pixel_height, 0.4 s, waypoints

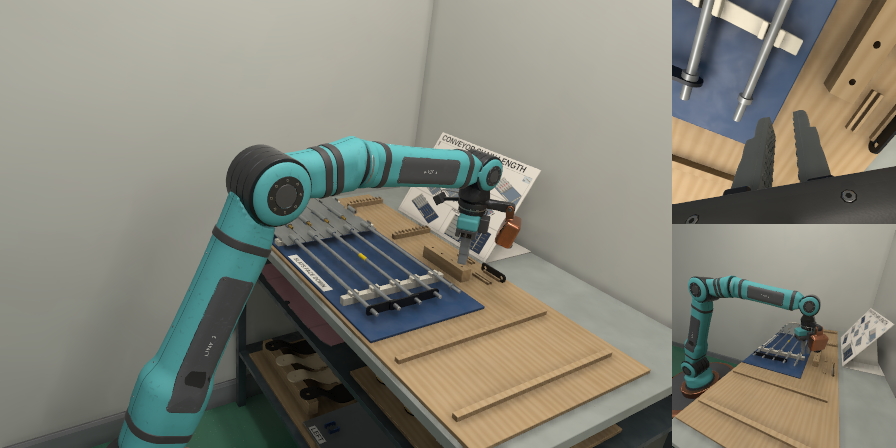R 355 597 1200, 0 100 -1, 36 1 93, 17. Camera 705, 3 40 91, 100 -7 0

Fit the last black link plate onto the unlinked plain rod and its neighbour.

R493249096500567500500
